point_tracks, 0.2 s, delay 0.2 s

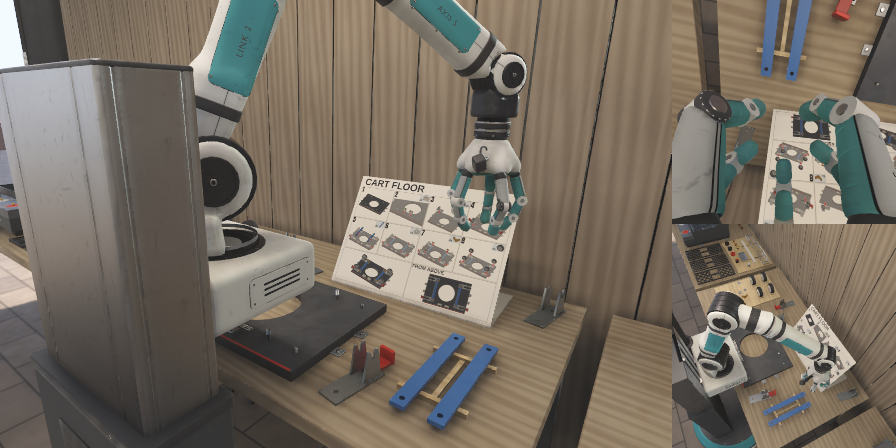R 268 -6 777, -1 96 28, -14 -28 95, 61, tips 0 -42 147, 36 -12 147, 22 30 147, -22 29 147, -35 -11 147. Base. Camera 464, 1 -96 -28
0: (488.2, 154.0, 0.744)
1: (491.7, 225.9, 0.739)
2: (471.0, 213.9, 0.816)
3: (0.000, -0.042, 0.147)
4: (0.036, -0.012, 0.147)
5: (0.022, 0.030, 0.147)
6: (-0.022, 0.029, 0.147)
7: (-0.035, -0.011, 0.147)
base: (0.000, 0.000, 0.000)

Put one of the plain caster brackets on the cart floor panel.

0: (537.2, 150.9, 0.797)
1: (543.2, 216.8, 0.799)
2: (515.0, 208.5, 0.860)
3: (0.000, -0.035, 0.146)
4: (0.029, -0.010, 0.146)
5: (0.018, 0.025, 0.145)
6: (-0.018, 0.025, 0.146)
7: (-0.030, -0.009, 0.146)
